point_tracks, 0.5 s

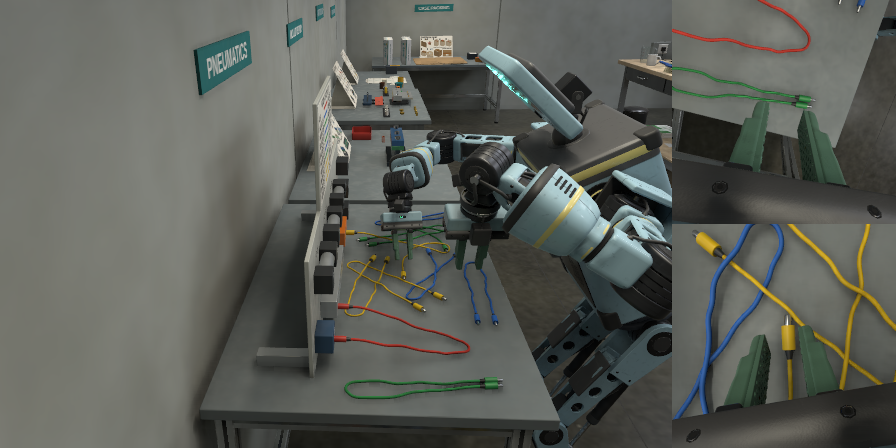R 190 89 1514, 6 99 -11, -100 5 -8, 26. L 251 71 1018, 2 79 62, 100 -1 -2, 26. Base. Camera 761, -2 -91 -40
0: (399.6, 212.3, 1.528)
1: (410.6, 254.2, 1.516)
2: (394.6, 255.0, 1.512)
10: (477.5, 210.0, 0.944)
11: (480.3, 260.7, 1.018)
12: (455.8, 260.8, 1.018)
base: (0.000, 0.000, 0.000)

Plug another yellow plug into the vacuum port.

0: (400.6, 214.0, 1.530)
1: (410.8, 256.0, 1.517)
2: (394.7, 256.6, 1.515)
10: (477.5, 210.0, 0.944)
11: (480.3, 260.7, 1.018)
12: (455.8, 260.9, 1.018)
